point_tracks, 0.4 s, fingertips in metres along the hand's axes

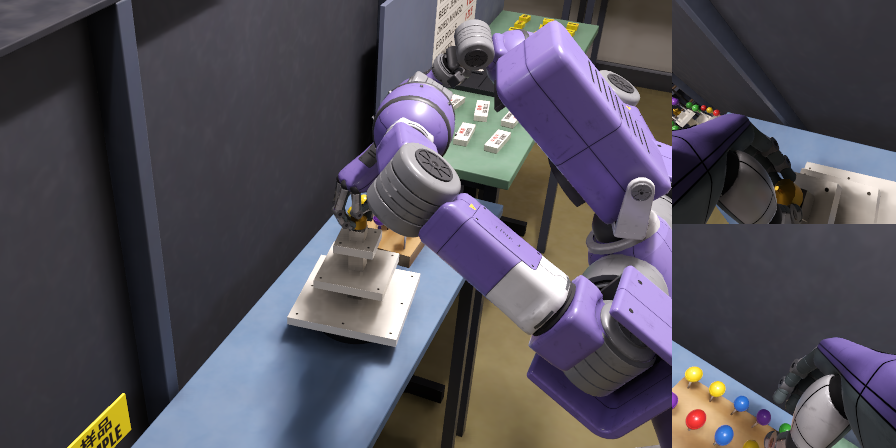R 146 -180 1651, -2 83 55, -90 -26 36, 28, tips 15 25 124, 24 68 125, 6 68 125, -10 40 66. L 38 -12 1393, -2 83 56, 86 -27 43, 21, tips 15 -29 124, 23 -64 125, 7 -66 125, -10 -40 66. Camera 980, 2 -83 -55
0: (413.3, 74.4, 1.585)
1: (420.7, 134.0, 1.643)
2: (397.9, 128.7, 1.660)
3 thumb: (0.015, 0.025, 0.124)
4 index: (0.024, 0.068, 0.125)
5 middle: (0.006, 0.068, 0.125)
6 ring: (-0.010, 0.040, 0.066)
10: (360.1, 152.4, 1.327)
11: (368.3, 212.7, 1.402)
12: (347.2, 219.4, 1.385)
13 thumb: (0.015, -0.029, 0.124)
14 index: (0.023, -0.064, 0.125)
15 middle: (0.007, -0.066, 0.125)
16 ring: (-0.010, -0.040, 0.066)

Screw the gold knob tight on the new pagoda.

0: (413.4, 74.2, 1.584)
1: (420.8, 133.8, 1.642)
2: (397.8, 128.4, 1.659)
4 index: (0.024, 0.069, 0.125)
5 middle: (0.006, 0.069, 0.125)
6 ring: (-0.010, 0.040, 0.067)
10: (360.1, 152.4, 1.326)
11: (365.0, 216.4, 1.392)
12: (351.1, 215.6, 1.394)
13 thumb: (0.018, -0.060, 0.112)
14 index: (0.021, -0.048, 0.119)
15 middle: (0.006, -0.049, 0.118)
16 ring: (-0.010, -0.041, 0.061)
